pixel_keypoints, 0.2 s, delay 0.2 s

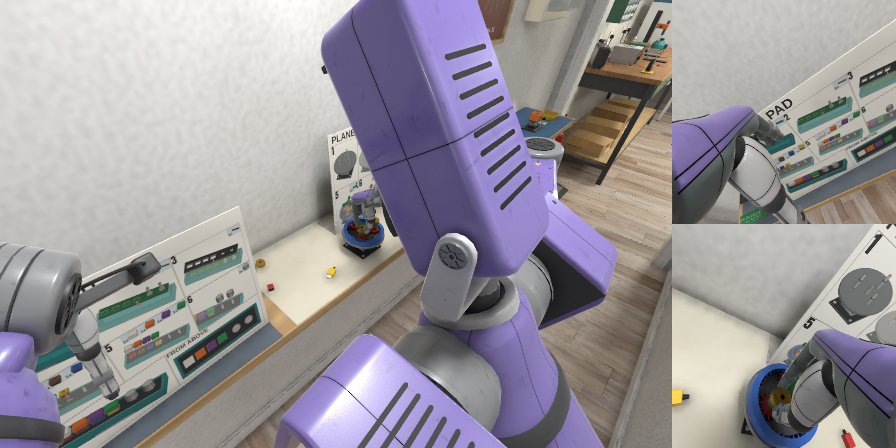R 69 7 929, -3 79 61, -50 -54 68, 8, tips 11 30 123, 17 62 125, 6 44 63, -10 42 56. L -287 151 401, -3 79 61, 76 41 -50, 96, tips 15 12 123, 21 -106 124, 4 -106 125, -13 -107 122. Base. Camera 1544, 3 -80 -61

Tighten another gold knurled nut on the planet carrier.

R529445501530507499522497503t498499500i499502500m500499501r500499500 L202587500275742500234652500 B500500500
